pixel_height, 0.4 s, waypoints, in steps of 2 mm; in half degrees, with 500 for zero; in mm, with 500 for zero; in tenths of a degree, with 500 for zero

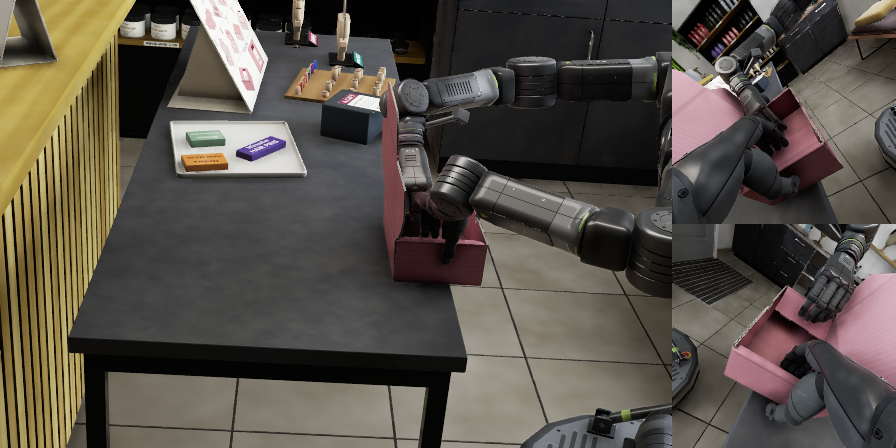R 210 797 1692, 12 99 -3, 3 -4 -100, 58, tips 15 10 125, 21 83 126, 4 83 125, -12 83 121, -28 86 109. L 233 752 1520, 0 97 23, 4 22 -97, 48, tips 15 -15 125, 21 -77 125, 4 -79 125, -13 -77 122, -28 -79 109. Base. Camera 1614, 3 43 90, 100 -7 0

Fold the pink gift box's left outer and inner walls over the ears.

R420230400505499498508t500500500i500499500m501516504r500500500l500500500 L442256420492500500478t501491499i500506500m500502500r500505500l500505500 B500500500
